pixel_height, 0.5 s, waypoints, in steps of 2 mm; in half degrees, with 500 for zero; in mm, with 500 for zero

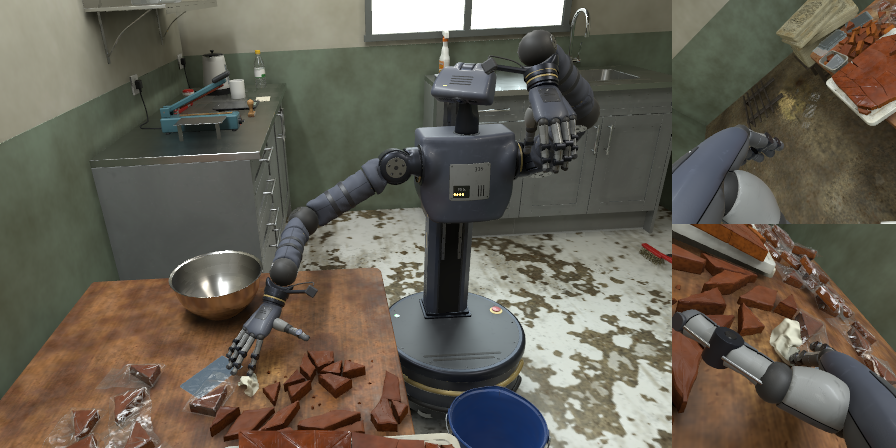R -210 833 1022, -1 99 -16, -54 -14 -83, 96, tips 123 24 43, 23 120 117, 4 153 102, -17 145 98, -38 124 84. L 390 324 988, 0 100 0, -3 0 100, 96, tips 15 12 123, 21 -106 124, 4 -106 125, -13 -107 122, -28 -104 102. Camera 1433, -2 42 91, 100 5 0

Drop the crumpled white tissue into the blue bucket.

R250350336519505499500t500500500i500500500r500500501 L537156555
